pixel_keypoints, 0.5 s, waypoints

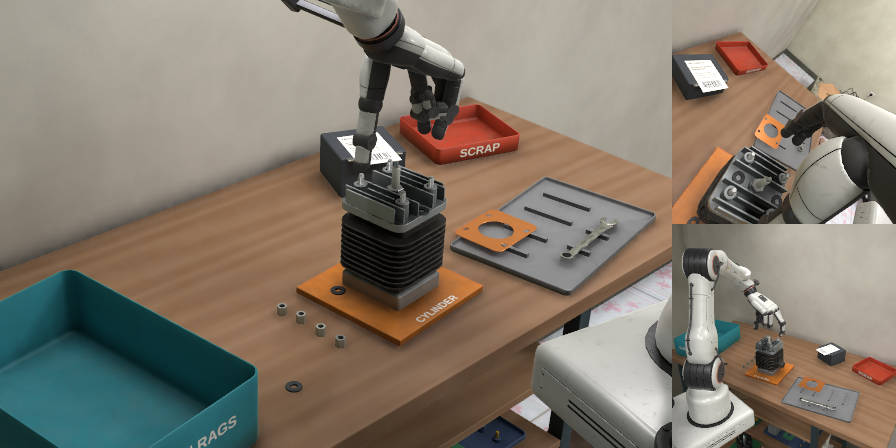R 86 -116 1540, -3 87 49, 67 -35 66, 130, tips 21 -9 177, 34 142 179, 9 142 178, -14 57 94, -30 55 84. Base. Camera 904, 2 -87 -49

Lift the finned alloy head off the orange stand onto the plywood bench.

R563314519523458518592406519t500500500i500500500m500500500r500501500l500500500 B500500500
